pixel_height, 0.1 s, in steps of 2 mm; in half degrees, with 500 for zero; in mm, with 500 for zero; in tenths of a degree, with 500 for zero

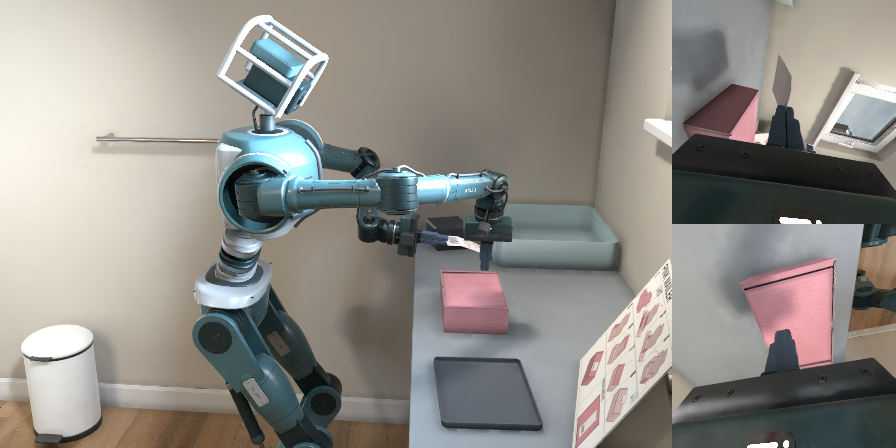R 358 646 1676, 0 99 11, -100 -1 9, 0. L 290 659 1902, 97 8 -23, 7 -100 -2, 0. Base. Camera 1599, 0 31 95, 100 0 0

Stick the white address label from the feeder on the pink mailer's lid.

R484264477500500500501 L448248469500506500500 B500500500
